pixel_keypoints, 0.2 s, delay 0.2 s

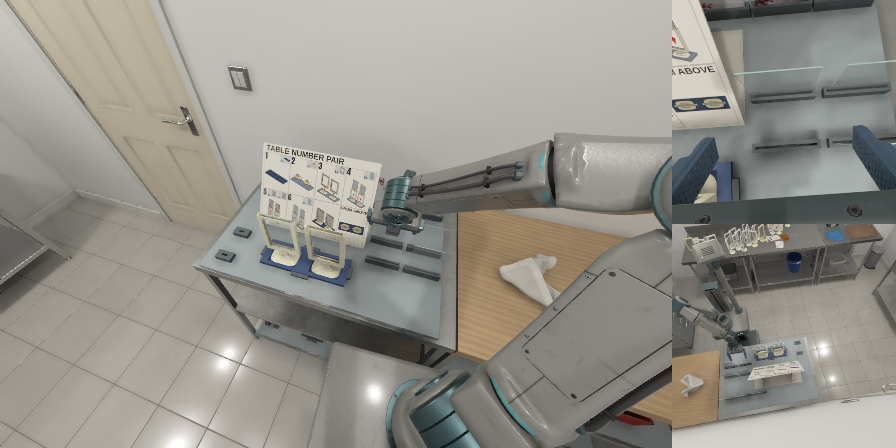R 159 4 689, 14 23 96, 95 22 -20, 110. Base. Camera 746, 0 -66 -75

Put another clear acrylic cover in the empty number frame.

R602500469567511473615528471 B500500500
